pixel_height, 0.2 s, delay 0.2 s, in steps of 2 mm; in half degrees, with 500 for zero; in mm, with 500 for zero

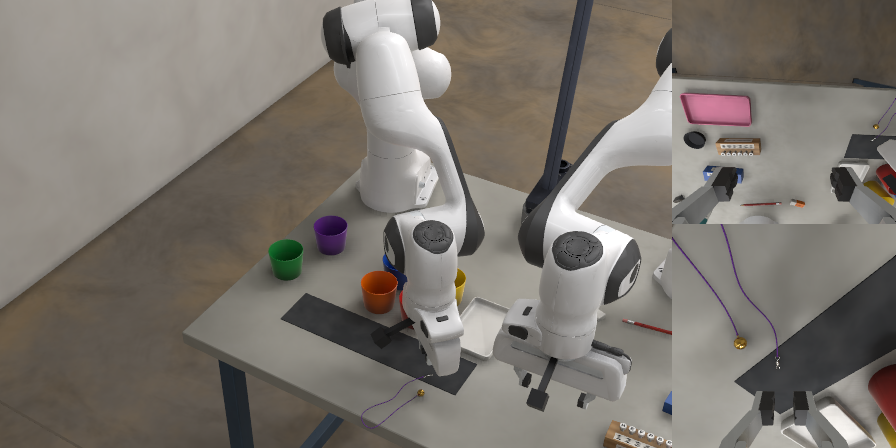R 139 1286 1277, 0 100 1, -28 -1 96, 16. L 311 1121 1027, 0 100 0, -87 0 49, 80. Camera 2197, -2 61 79, 100 3 0

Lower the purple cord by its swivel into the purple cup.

R427356451499500500500 L553388538
